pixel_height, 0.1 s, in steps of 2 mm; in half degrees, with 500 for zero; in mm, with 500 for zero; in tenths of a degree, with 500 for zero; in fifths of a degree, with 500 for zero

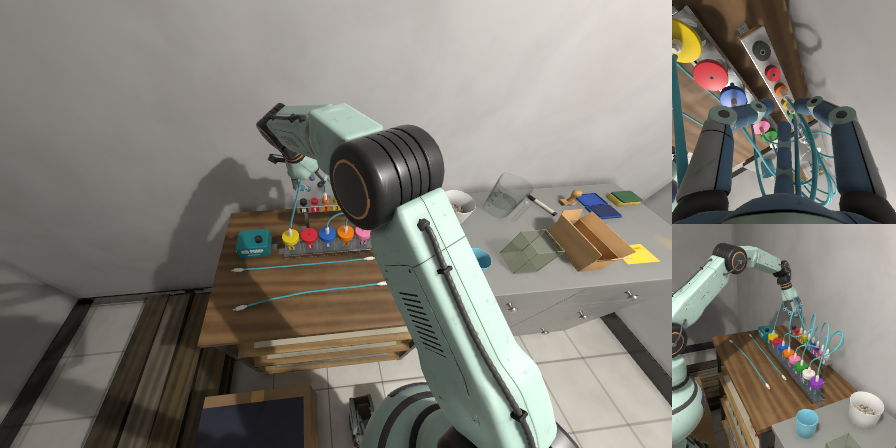R -73 494 581, 21 92 32, 70 -38 61, 27, tips 0 -21 147, 18 11 147, -18 11 147. Base. Head -6 50. Camera 1550, 0 77 64, 100 0 0

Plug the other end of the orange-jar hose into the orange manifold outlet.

R311175548493496509500t500500500i500500500m500500500 B500500500
